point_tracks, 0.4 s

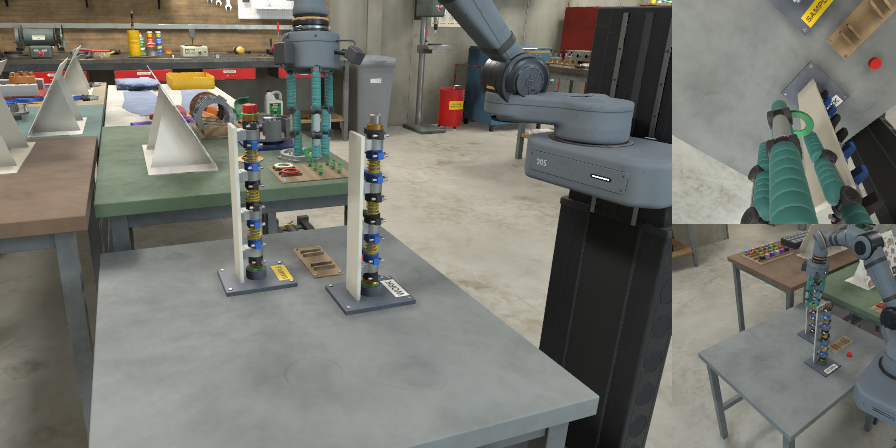R -41 -137 1028, 1 98 20, -22 -20 96, 42. Base. Camera 529, 1 -94 -34
0: (310.8, 79.3, 1.003)
1: (315.5, 148.7, 0.998)
2: (309.2, 146.3, 1.058)
base: (0.000, 0.000, 0.000)

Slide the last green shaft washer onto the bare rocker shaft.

0: (338.9, 31.7, 1.016)
1: (345.7, 96.7, 0.996)
2: (338.9, 101.7, 1.051)
